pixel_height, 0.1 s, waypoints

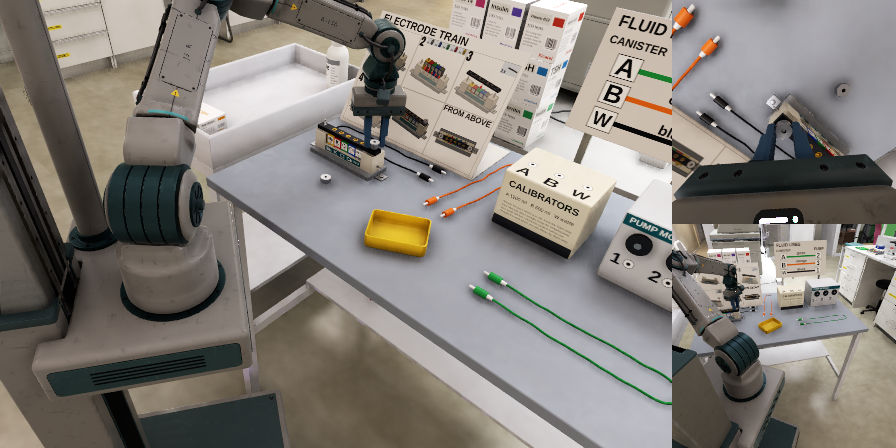R 107 551 994, 0 100 0, -100 0 -8, 22. Base. Camera 637, 2 62 78, 100 -4 0

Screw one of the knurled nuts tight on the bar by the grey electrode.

R373140086499558500478 B500500500
